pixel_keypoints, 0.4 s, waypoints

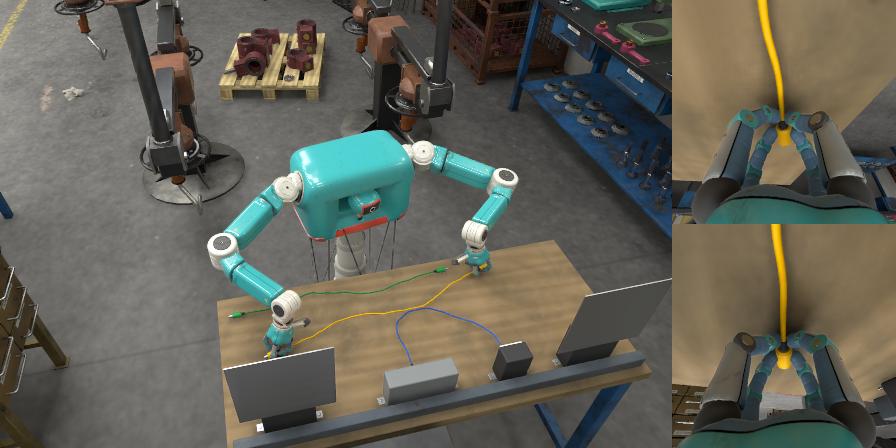R -189 407 1687, -19 78 59, -29 53 -80, 17, tips 0 -12 122, 11 0 123, 0 18 122, -18 0 123. L 521 164 1925, 25 64 73, -90 -12 42, 14, tips 0 9 123, 13 0 123, 0 -19 123, -18 0 122. Base. Camera 2374, -2 -73 -69

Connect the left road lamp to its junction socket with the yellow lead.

R450624499448663491446671497t500507497i488500494m500489495r512500495 L640520488641554482646556484t500492496i489500495m500512495r510500496 B500500500
